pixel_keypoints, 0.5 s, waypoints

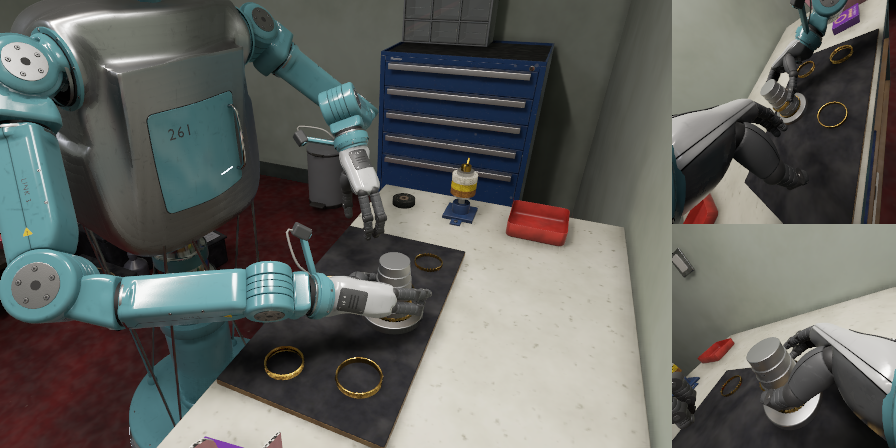R 91 101 753, 46 -3 89, 86 27 -44, 73, tips 16 9 124, 22 104 124, 4 90 125. L 44 -4 873, 2 86 51, -44 -45 78, 70, tips 15 -4 124, 21 -89 125, 4 -90 125. Base. Camera 541, -2 -86 -50

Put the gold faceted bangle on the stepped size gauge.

R518614514532590507574605510t500506500i500500500m500496500 L523408500510479502535513497t500500500i500500500m500500500 B500500500
